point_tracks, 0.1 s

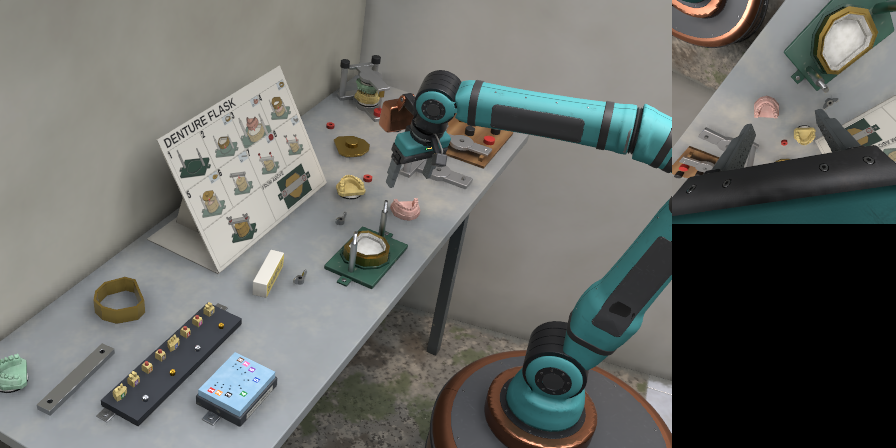R 158 -103 1836, -20 65 73, -87 23 -44, 84. Camera 1142, 8 -80 -59
0: (423.6, 134.7, 1.748)
1: (428.1, 170.5, 1.859)
2: (388.1, 180.4, 1.813)

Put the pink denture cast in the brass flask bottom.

0: (420.1, 126.4, 1.797)
1: (431.1, 167.5, 1.894)
2: (388.1, 173.2, 1.861)
